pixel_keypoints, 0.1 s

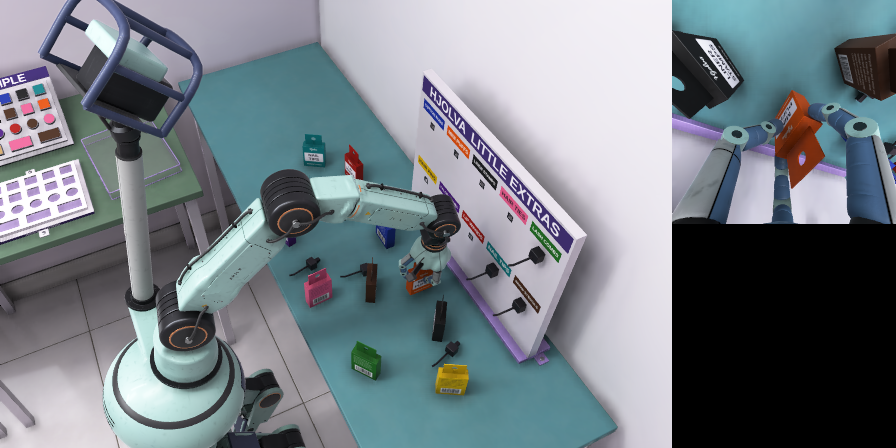R 219 126 1606, -2 56 83, -41 -76 51, 46, tips 0 -10 147, 37 17 148, -38 18 148. Base. Camera 2231, -2 -64 -76

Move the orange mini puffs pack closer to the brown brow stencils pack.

R581548474580600477573573474t500500500i484497497m516497497 B500500500
